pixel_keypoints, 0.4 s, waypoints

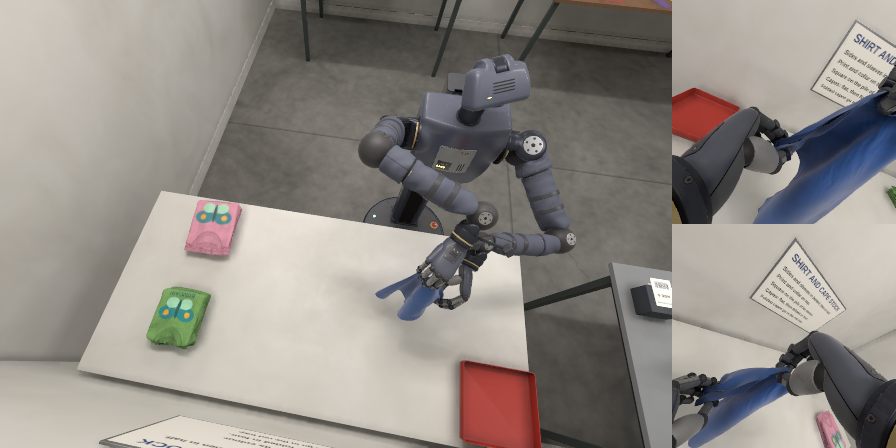R 264 157 851, -25 55 80, -57 59 -58, 0, tips 16 44 123, 21 58 125, 4 57 125, -13 53 122, -27 55 110. L 314 231 965, -85 44 29, -29 -85 43, 0, tips 16 -43 122, 21 -57 125, 4 -58 124, -12 -55 122, -28 -56 109. Base. Camera 1298, 1 -42 -91

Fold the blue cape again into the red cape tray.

R623554502599581498598590497t501508497i499492497m500498499r500501500l500500500 L645595484604607493606616492t500495498i500506498m500501500r500499500 B500500500
